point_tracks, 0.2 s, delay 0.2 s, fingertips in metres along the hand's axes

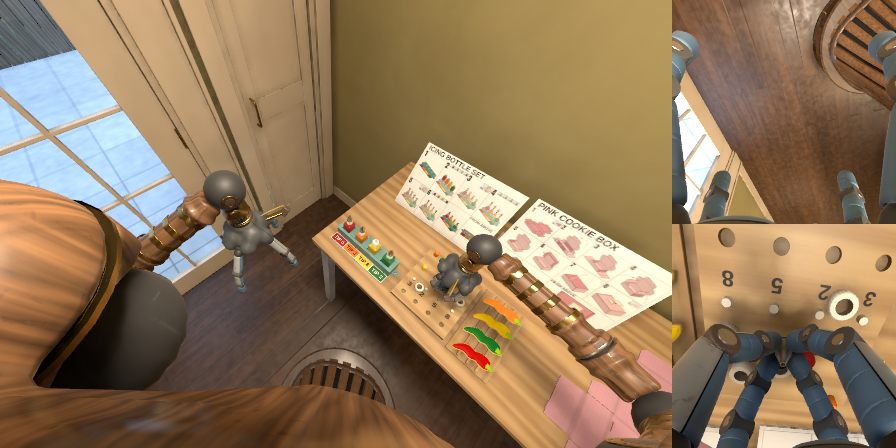R 390 224 886, 0 56 83, -11 -82 55, 13, tips 0 -17 178, 16 0 179, 0 16 179, -17 -1 179. L -229 88 746, 0 56 83, 96 24 -16, 195, tips 0 110 179, 110 0 179, 0 -110 179, -110 0 179. Base. Camera 936, 0 -56 -83
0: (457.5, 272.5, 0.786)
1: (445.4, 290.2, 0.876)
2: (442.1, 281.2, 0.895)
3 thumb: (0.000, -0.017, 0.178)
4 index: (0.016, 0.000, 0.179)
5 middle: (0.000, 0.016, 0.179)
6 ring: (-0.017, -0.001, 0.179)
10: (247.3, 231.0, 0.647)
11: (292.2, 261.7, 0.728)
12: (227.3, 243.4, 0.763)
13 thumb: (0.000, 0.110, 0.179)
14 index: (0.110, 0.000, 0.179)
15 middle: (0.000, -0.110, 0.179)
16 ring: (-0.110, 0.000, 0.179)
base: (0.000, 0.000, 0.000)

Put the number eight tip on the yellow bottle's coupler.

0: (437.5, 251.6, 0.775)
1: (426.8, 270.0, 0.869)
2: (425.0, 264.8, 0.880)
3 thumb: (0.000, -0.011, 0.176)
4 index: (0.008, 0.000, 0.174)
5 middle: (0.000, 0.007, 0.174)
6 ring: (-0.007, 0.000, 0.174)
10: (247.1, 230.8, 0.647)
11: (292.0, 261.5, 0.729)
12: (227.2, 243.2, 0.764)
